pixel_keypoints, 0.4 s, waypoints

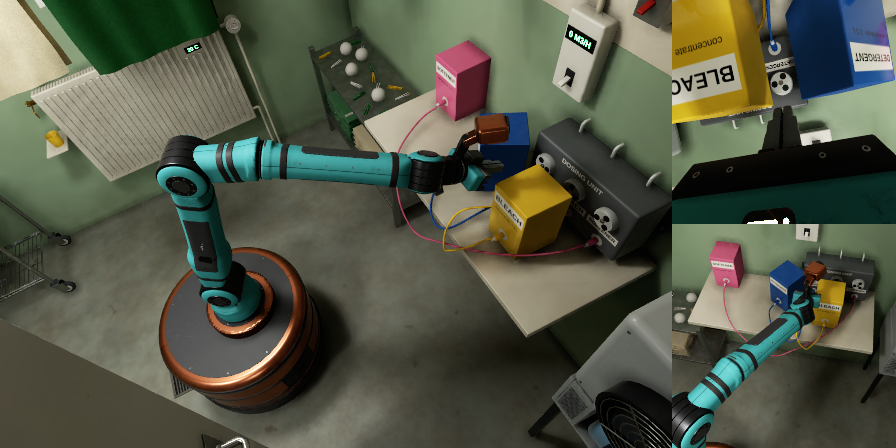R 402 -144 1086, 90 -12 42, -37 -71 59, 2. Base. Camera 1888, -19 -56 -80

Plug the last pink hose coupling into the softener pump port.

R625430528665431526658420529 B500500500
